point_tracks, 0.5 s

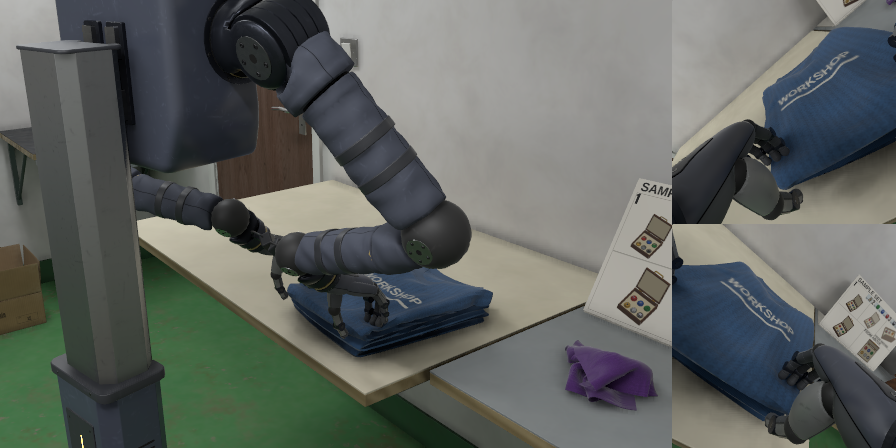R 38 186 1383, 15 90 40, 80 -35 49, 46, tips 15 17 124, 21 78 125, 4 77 125, -13 78 122, -28 80 110. L -82 132 1546, 14 90 41, -80 35 -49, 46, tips 15 -17 124, 21 -77 125, 4 -78 126, -12 -78 122, -28 -80 109. Base. Camera 1489, -2 -95 -32
0: (346.3, 266.0, 1.335)
1: (341.7, 330.3, 1.367)
2: (369.4, 315.6, 1.400)
3: (0.015, 0.017, 0.124)
4: (0.021, 0.078, 0.125)
5: (0.004, 0.077, 0.125)
6: (-0.013, 0.078, 0.122)
7: (-0.028, 0.080, 0.110)
10: (285.6, 234.6, 1.497)
11: (282.3, 292.6, 1.530)
12: (308.4, 280.2, 1.562)
13: (0.015, -0.017, 0.124)
14: (0.021, -0.077, 0.125)
15: (0.004, -0.078, 0.126)
16: (-0.012, -0.078, 0.122)
17: (-0.028, -0.080, 0.109)
base: (0.000, 0.000, 0.000)

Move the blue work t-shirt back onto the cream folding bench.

0: (346.3, 271.3, 1.339)
1: (341.7, 335.3, 1.371)
2: (369.4, 320.4, 1.403)
4: (0.021, 0.077, 0.125)
5: (0.004, 0.077, 0.126)
10: (286.0, 239.8, 1.500)
11: (282.7, 297.6, 1.533)
12: (308.8, 285.2, 1.565)
17: (-0.027, -0.080, 0.110)
